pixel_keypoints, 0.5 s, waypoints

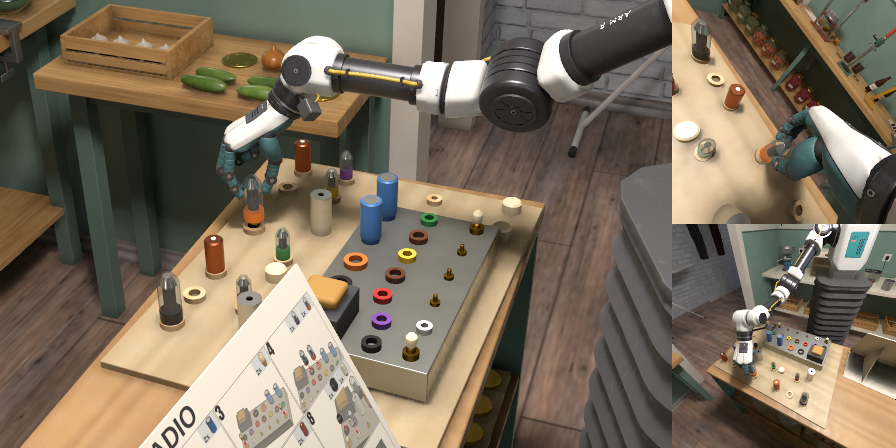R -130 -57 1572, 0 85 53, -100 5 -8, 24, tips 15 26 124, 24 65 125, 6 65 125, -10 41 57, -22 41 52. Base. Camera 882, 0 -85 -53

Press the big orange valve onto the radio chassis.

R443315450456424452435426452t502516495i498490497m500494497r500501499l500500500 B500500500
